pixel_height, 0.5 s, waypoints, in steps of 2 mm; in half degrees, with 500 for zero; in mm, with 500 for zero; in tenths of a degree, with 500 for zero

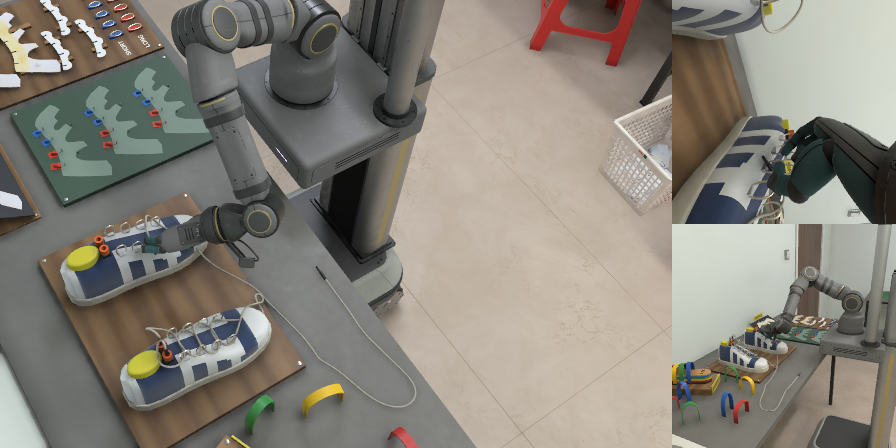R -207 1196 728, -58 74 33, -77 -37 -52, 4, tips 14 27 91, 15 52 92, 5 36 62. Base. Camera 2103, 8 83 55, 100 -9 0

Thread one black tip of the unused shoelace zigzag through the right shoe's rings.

R156245452503502502499t500500500i500499500m500500500 B500501500
